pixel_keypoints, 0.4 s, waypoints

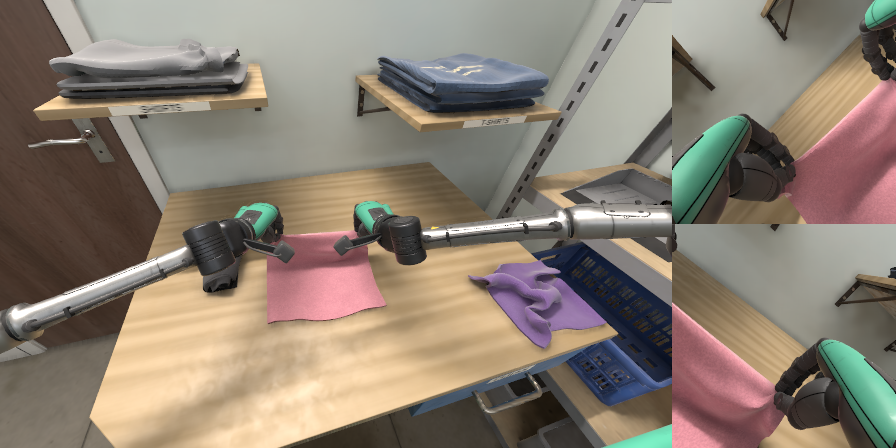R 58 20 627, -11 43 89, -22 -89 41, 0, tips 14 44 122, 17 58 126, 4 59 126, -13 51 121, -28 54 109. L -138 27 585, 6 43 90, -18 89 -42, 0, tips 18 -47 122, 20 -60 127, 3 -52 124, -12 -49 122, -28 -51 109. Base. Head -12 36. Camera 1327, 2 -75 -67

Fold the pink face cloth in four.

R543496407529531431528519429t505526486i503481492m501489495r500500500l500500500 L418507395438542422441529421t502476487i500523491m501507497l500500500 B500500500
